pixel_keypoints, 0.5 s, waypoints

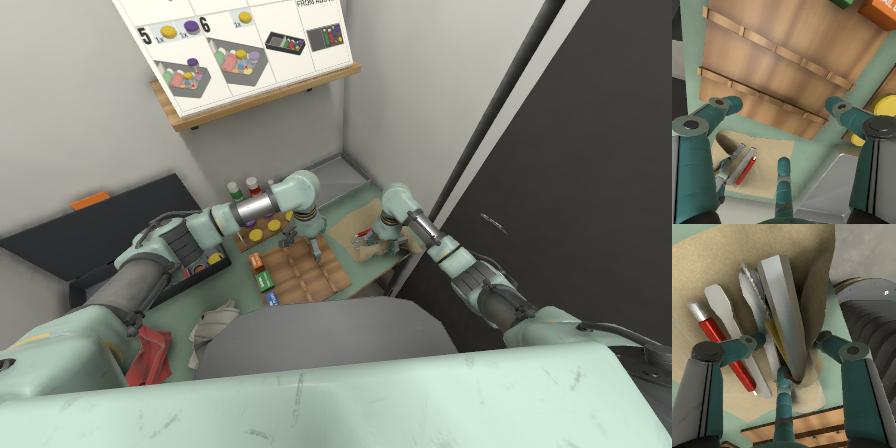R 161 69 818, -1 57 82, -43 74 -52, 47, tips 0 -32 146, 27 15 146, -28 16 147. L -79 57 725, 0 57 82, -99 -9 6, 103, tips 0 59 147, 52 -30 147, -52 -30 147. Base. Head -5 55. Camera 1532, 0 -57 -82

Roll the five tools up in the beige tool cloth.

R551499501547519497542537504t500500501i501500500m500500500 L475491522466519524492523526t500482500i481511500m520511500 B500500500
